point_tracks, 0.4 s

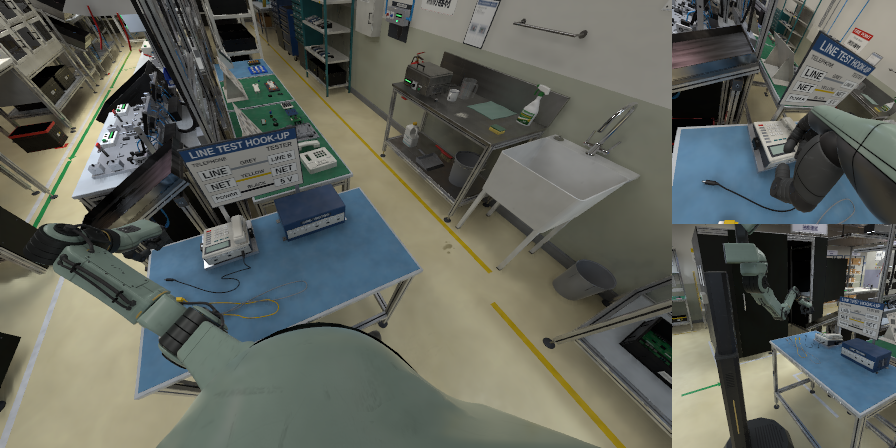R -583 82 722, -12 60 79, 33 -73 60, 9, tips 22 36 128, 23 77 130, 8 53 89, -14 48 80. Base. Head -12 50. Camera 875, 0 -64 -77
0: (131.9, 226.8, 0.627)
1: (150.4, 252.2, 0.713)
2: (157.8, 244.9, 0.731)
3: (0.022, 0.036, 0.128)
4: (0.023, 0.077, 0.130)
5: (0.008, 0.053, 0.089)
6: (-0.014, 0.048, 0.080)
base: (0.000, 0.000, 0.000)
head: (-0.201, 0.878)

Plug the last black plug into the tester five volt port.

0: (132.6, 226.5, 0.627)
1: (150.9, 252.0, 0.713)
2: (158.3, 244.7, 0.731)
3: (0.022, 0.035, 0.128)
base: (0.007, 0.000, 0.033)
